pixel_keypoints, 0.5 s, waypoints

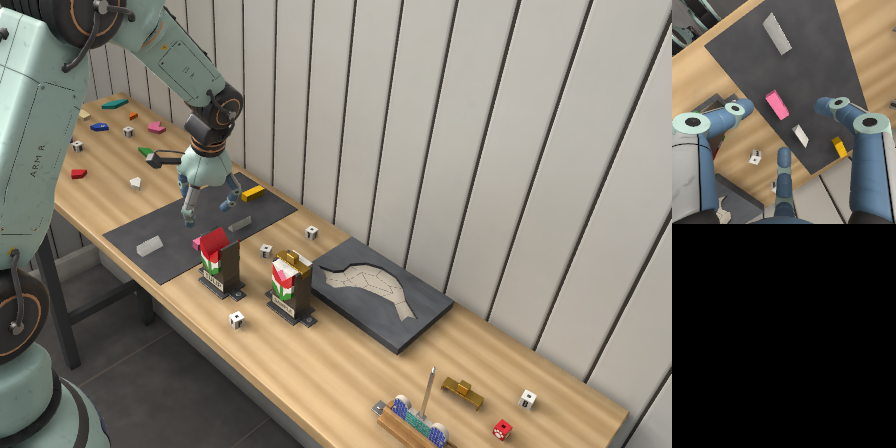R -258 -35 1188, -24 67 71, 27 -65 71, 74, tips 0 -45 146, 40 22 147, -38 23 147. Base. Camera 820, 8 -79 -61

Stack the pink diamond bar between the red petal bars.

R375434529353514535374465529i500500500m500500500 B500500500
